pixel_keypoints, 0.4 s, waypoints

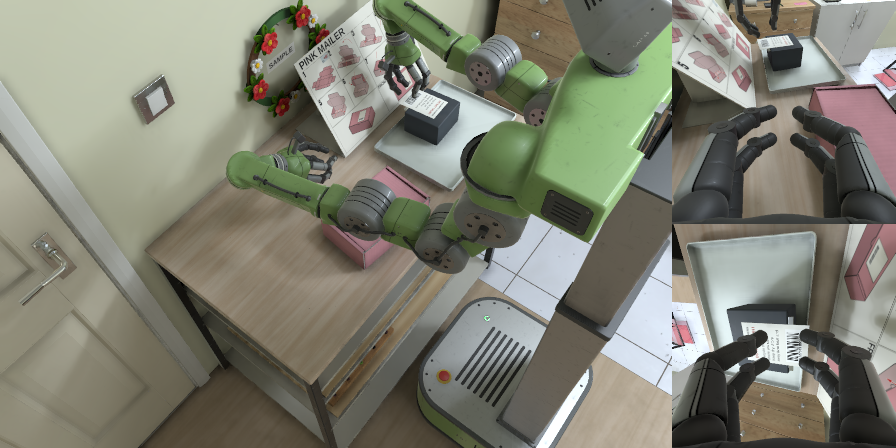R 202 -372 1617, 28 67 69, -75 -30 59, 35, tips 18 -25 146, 18 25 146, -18 26 146, -18 -26 146. L -25 -158 1477, 70 -16 69, 61 64 -47, 16, tips 18 16 147, 18 -16 147, -18 -16 146, -18 16 147. Base. Camera 1265, -8 -57 -82

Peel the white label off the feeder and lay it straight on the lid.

R564239500582299498563294501t500500500i500500500m500500500r500500500 L453411500492410501486400499i500500500m500500500r500500500 B508494500
